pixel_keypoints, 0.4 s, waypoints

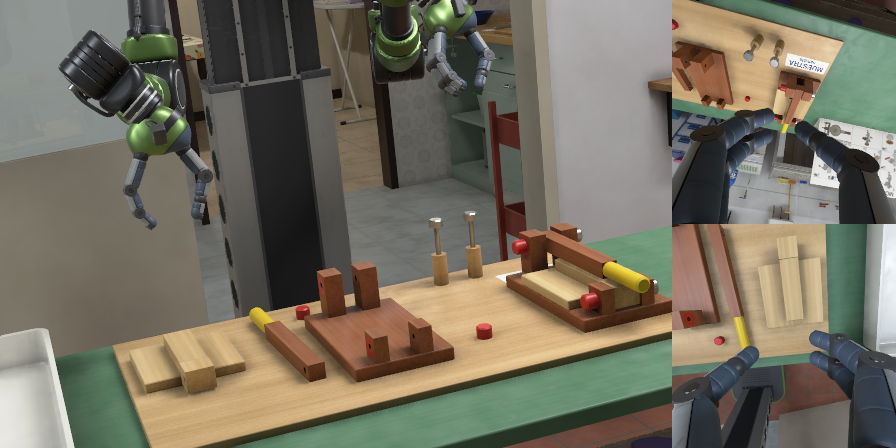R -233 -15 1601, 16 98 9, -95 18 -25, 51, tips 0 -34 146, 12 34 147, -12 34 147. L 211 -226 1797, 23 95 -22, 91 -13 39, 21, tips 0 20 145, 12 -18 146, -12 -18 146. Base. Camera 586, -12 -96 -26

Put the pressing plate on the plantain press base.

R322359500362476500311490500t500500500i500500500m500500500 L611188500638287499620290500t500500500i500500500m500500500 B574473515
